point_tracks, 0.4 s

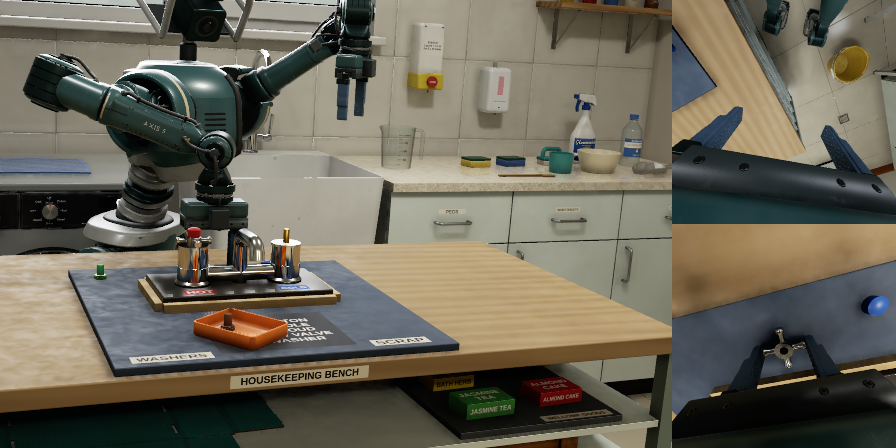R -219 76 1709, -7 98 20, 93 -1 37, 57. L 31 -236 2048, -6 98 20, 31 -17 94, 110. Base. Camera 458, 6 -98 -20
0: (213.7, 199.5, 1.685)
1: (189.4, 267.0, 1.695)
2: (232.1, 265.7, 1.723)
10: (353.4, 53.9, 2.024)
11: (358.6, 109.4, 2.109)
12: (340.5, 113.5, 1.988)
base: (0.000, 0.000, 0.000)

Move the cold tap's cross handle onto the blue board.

0: (213.8, 199.7, 1.685)
1: (186.1, 267.3, 1.693)
2: (235.5, 265.8, 1.726)
10: (353.4, 53.8, 2.024)
11: (358.6, 109.4, 2.109)
12: (340.5, 113.4, 1.987)
